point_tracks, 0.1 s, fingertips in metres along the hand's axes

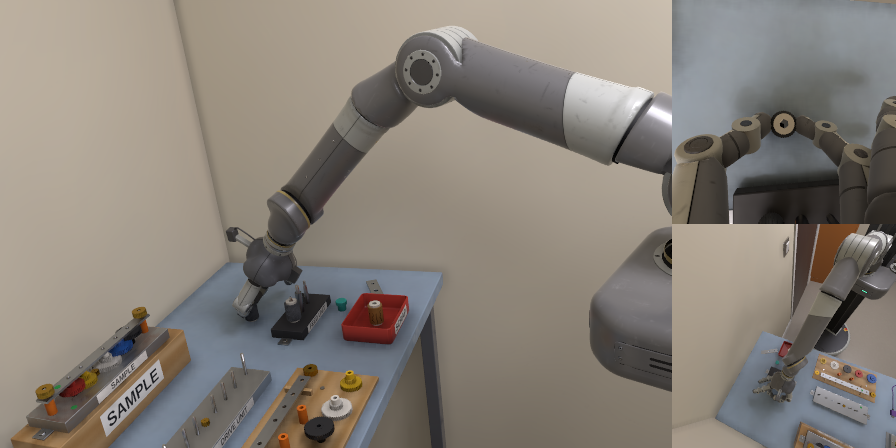R -176 161 1366, -37 69 62, 42 -47 77, 22, tips 0 -25 175, 30 108 170, 0 21 177, -30 112 167. Base. Camera 1527, -13 -92 -37
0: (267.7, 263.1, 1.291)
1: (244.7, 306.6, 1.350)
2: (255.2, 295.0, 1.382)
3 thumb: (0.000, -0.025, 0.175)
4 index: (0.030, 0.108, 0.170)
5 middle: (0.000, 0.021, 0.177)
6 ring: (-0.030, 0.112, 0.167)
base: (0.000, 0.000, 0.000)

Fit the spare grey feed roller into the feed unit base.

0: (265.9, 258.1, 1.285)
1: (245.3, 299.4, 1.351)
2: (252.6, 292.0, 1.372)
3 thumb: (0.000, -0.008, 0.169)
4 index: (0.030, 0.109, 0.169)
5 middle: (0.000, -0.004, 0.167)
6 ring: (-0.030, 0.104, 0.172)
